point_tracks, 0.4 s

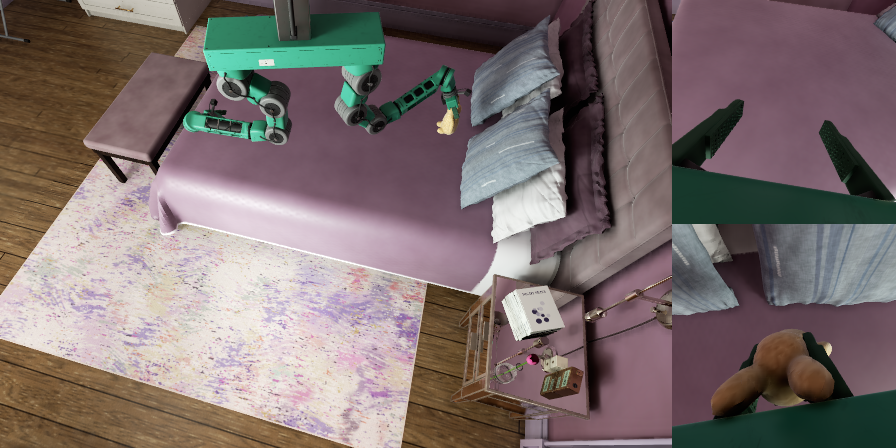R 596 -547 1928, 45 47 76, -6 87 -50, 48. L -505 -517 1902, 47 -30 83, 80 54 -26, 104. Base. Camera 1648, 0 -50 -87
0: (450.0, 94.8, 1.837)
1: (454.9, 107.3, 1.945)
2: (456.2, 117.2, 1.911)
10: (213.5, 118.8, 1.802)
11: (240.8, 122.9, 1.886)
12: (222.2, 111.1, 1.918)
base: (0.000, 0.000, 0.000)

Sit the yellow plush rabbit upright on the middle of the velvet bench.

0: (450.0, 94.7, 1.837)
1: (454.9, 107.2, 1.945)
2: (456.1, 117.0, 1.912)
10: (213.4, 118.6, 1.803)
11: (240.8, 122.8, 1.886)
12: (222.2, 110.9, 1.919)
base: (0.047, 0.030, 0.121)
